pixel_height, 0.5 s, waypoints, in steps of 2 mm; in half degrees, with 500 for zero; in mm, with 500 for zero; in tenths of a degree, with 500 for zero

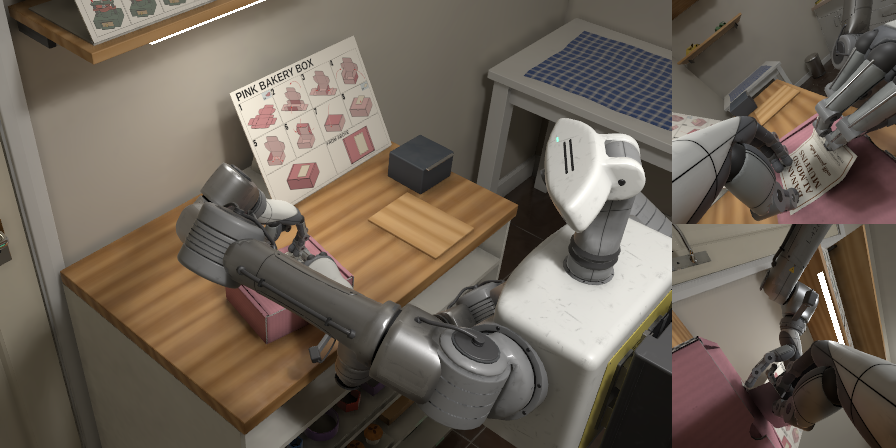R -20 1071 1192, -17 52 84, -48 -79 39, 0, tips 17 43 133, 25 59 135, 7 57 135, -11 47 60. L -69 1089 1263, 2 100 1, -79 2 -61, 29, tips 15 -28 134, 25 -74 135, 7 -74 135, -11 -43 71. Base. Camera 2040, 2 62 78, 100 -3 0

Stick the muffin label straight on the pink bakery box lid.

R306268485500500500517t498488501i500506501m500507500r500498508 L290255480500500499504t500503500i500498500m500498500r500500499
